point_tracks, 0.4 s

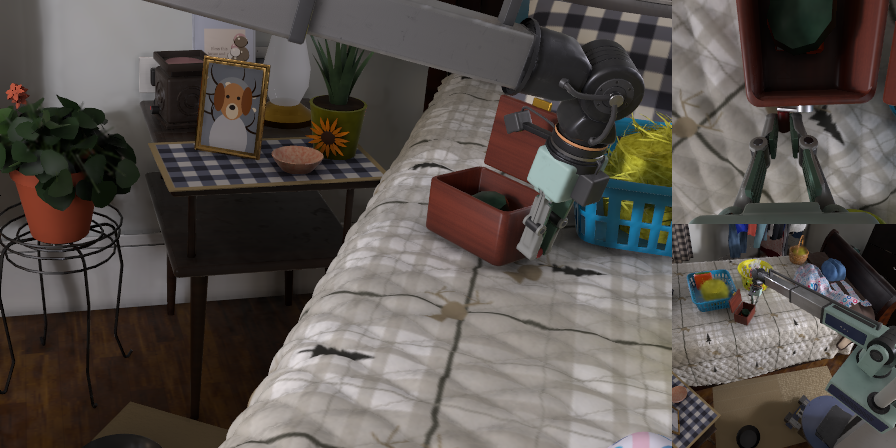R 247 23 1162, -20 79 58, 79 -22 57, 13. Base. Camera 1208, 8 -91 -41
0: (569.6, 160.9, 1.092)
1: (526.6, 244.5, 1.152)
2: (544.6, 238.2, 1.171)
base: (0.000, 0.000, 0.000)

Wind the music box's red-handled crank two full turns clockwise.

0: (600.7, 155.3, 1.128)
1: (534.7, 232.1, 1.153)
2: (543.1, 235.7, 1.167)
